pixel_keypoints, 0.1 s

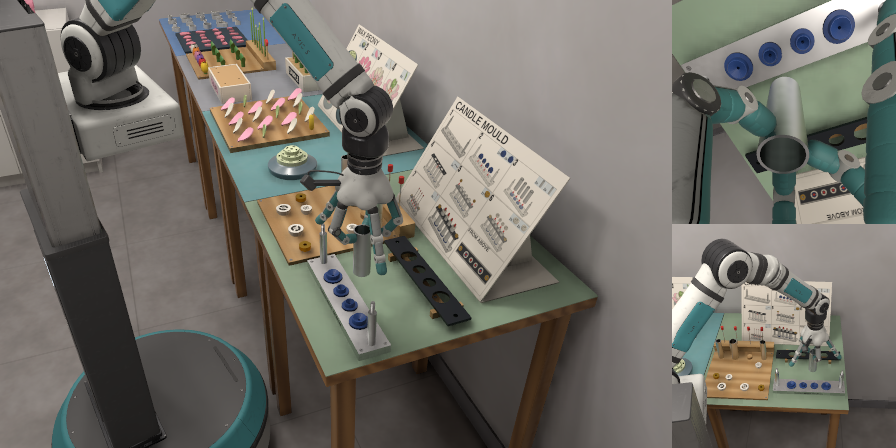R 49 25 1092, 0 82 57, 81 -33 48, 29, tips 0 -23 133, 94 -31 144, 13 18 132, -13 19 132, -95 -31 143. Camera 799, 0 -83 -56

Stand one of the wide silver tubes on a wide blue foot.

R526472484517559487532550481t500504497i505499496m498497498r503496498l495499496
